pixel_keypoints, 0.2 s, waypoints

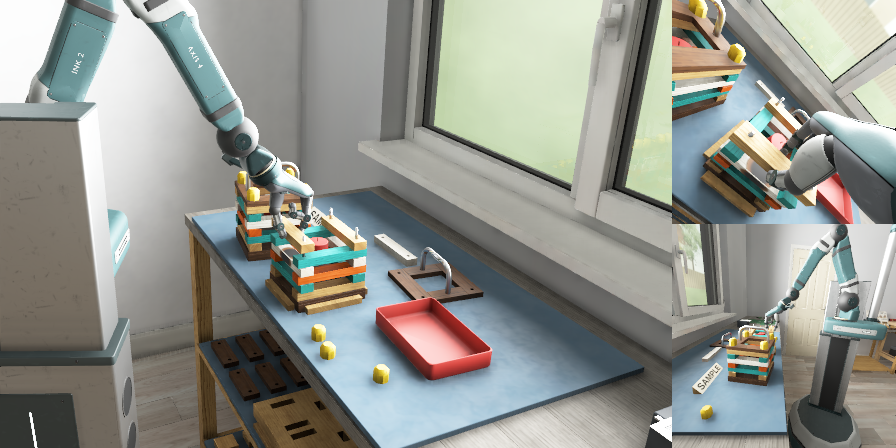R -87 13 1415, -1 94 35, 89 -15 43, 12, tips 15 27 124, 15 64 125, 7 44 64. Base. Camera 714, 3 -92 -38

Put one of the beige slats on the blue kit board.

R455403493452491495460488491t501515496i502486496m500501499 B500500500
